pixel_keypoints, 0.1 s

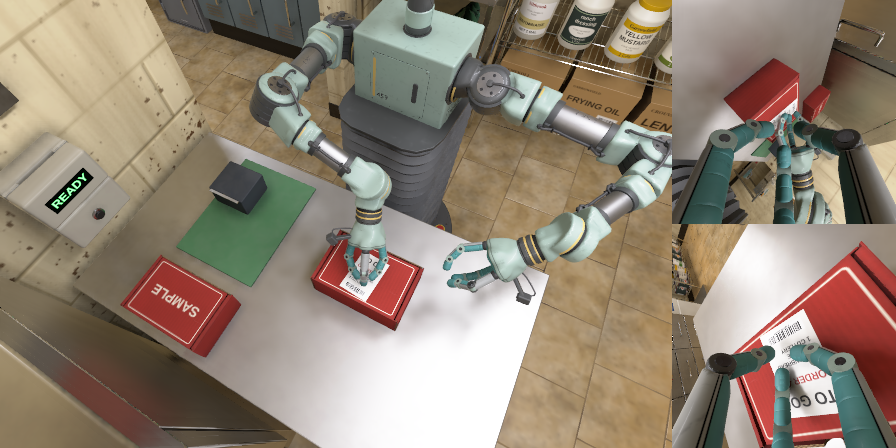R 70 128 934, -3 92 40, 14 -39 91, 22, tips 0 -20 147, 17 7 146, -17 7 146. L 260 113 843, -78 37 51, -23 59 -77, 26, tips 0 21 147, 18 -11 146, -18 -11 147. Base. Camera 985, -7 -48 -88

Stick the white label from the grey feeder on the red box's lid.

R530510492526585488528569496t500500500i499504501m500504501 L670549500616589497616563503t500500500i500500500m500500500 B500500500
